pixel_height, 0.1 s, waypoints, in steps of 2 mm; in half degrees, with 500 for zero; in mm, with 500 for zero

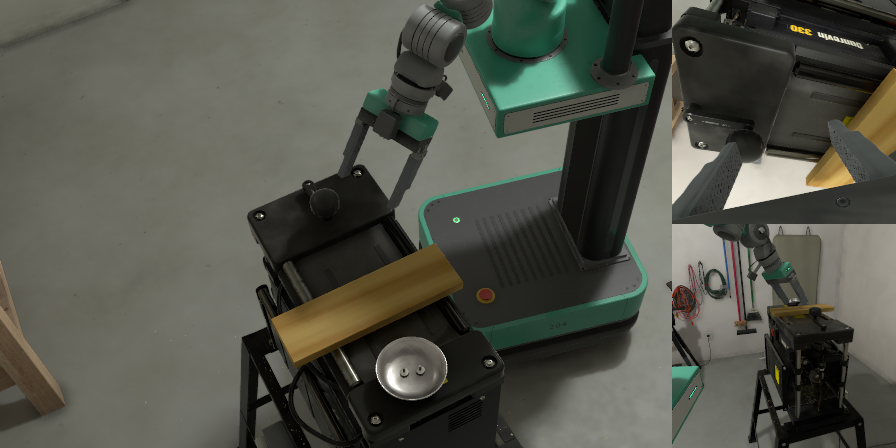R -50 1084 922, -42 83 -35, 78 14 -62, 88. Camera 2204, -8 79 61, 100 10 0

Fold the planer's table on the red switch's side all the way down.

R427202550523476513454
